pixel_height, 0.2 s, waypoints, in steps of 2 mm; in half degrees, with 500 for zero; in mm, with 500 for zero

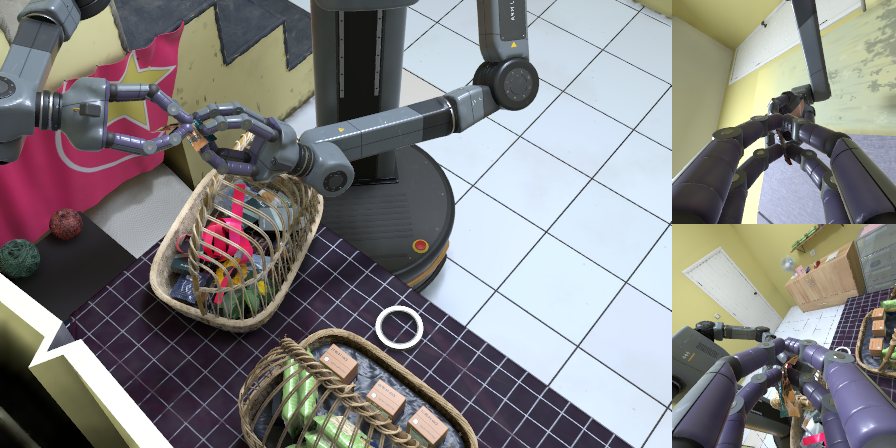R -258 923 821, 93 33 15, -7 57 -82, 0, tips 22 -5 177, 22 8 178, -22 7 177, -22 -12 178. L -229 972 852, -76 -62 -16, -50 73 -47, 0, tips 22 5 177, 22 -9 178, -22 -9 178, -22 12 178. Camera 2202, -1 83 56, 100 1 0

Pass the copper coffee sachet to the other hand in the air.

R179123640500500500518t500482499i500516498m500518499r500487498 L203129615t500486493i500521490m500520491r500478490
